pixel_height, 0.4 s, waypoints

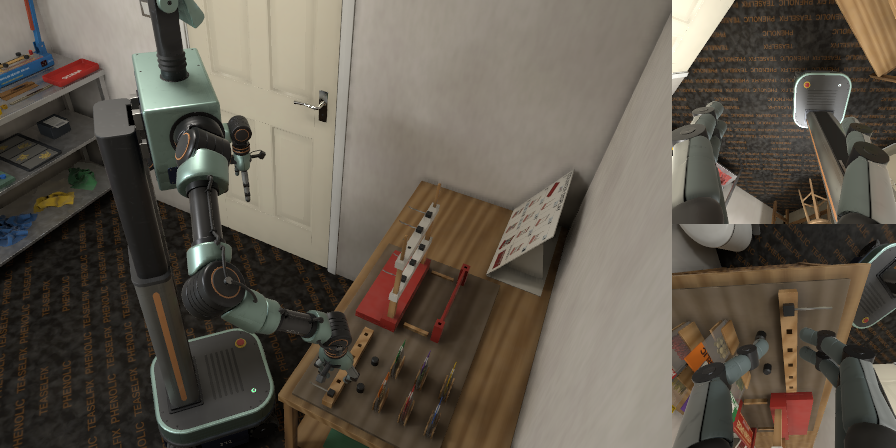R 64 1204 763, 8 99 14, -89 1 46, 34, tips 0 -26 146, 12 25 147, -12 25 147. L -275 1143 1490, -2 100 4, 30 4 -95, 126, tips 0 75 145, 12 -74 147, -12 -74 147. Base. Camera 1329, 3 66 75, 100 -5 0

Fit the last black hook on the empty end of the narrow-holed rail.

R330380107499500502501t500500500i500500500m500500500 L243183186 B500500500
